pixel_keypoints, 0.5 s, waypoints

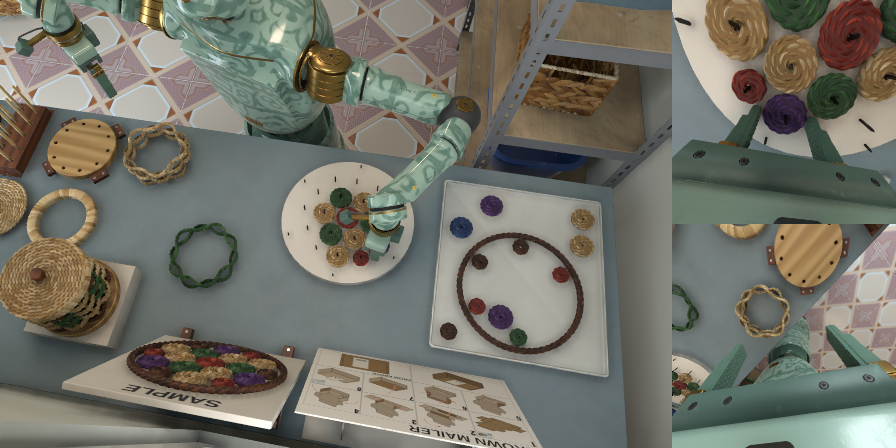R -539 -331 1091, 1 41 91, -69 -66 30, 110. L 107 49 1183, 1 40 91, 38 -85 37, 62. Base. Camera 1140, -1 -40 -92

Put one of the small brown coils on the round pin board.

R234218500 L553491472554500475543544474 B500500500
